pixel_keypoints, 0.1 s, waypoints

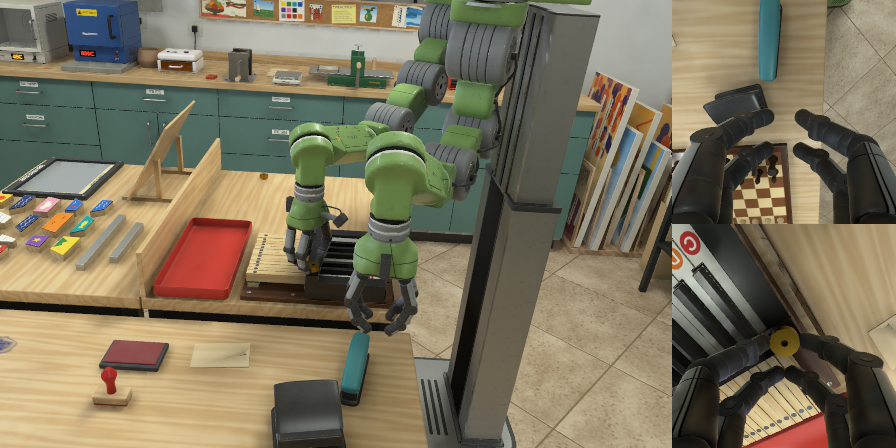R -62 79 1155, -6 89 45, -55 35 -76, 24, tips 18 -19 146, 18 21 146, -18 7 147, -18 -7 147. L 66 147 846, -5 89 45, 99 10 -8, 18, tips 19 17 147, 18 -17 146, -18 -17 146, -18 17 146. Base. Camera 677, 6 -89 -45

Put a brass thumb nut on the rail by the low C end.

R474477503483548501461557507t501494499i500507499m500515500r500485500 L549540501554642500529638500t500500500i500499500m500500500r500501500 B501500500
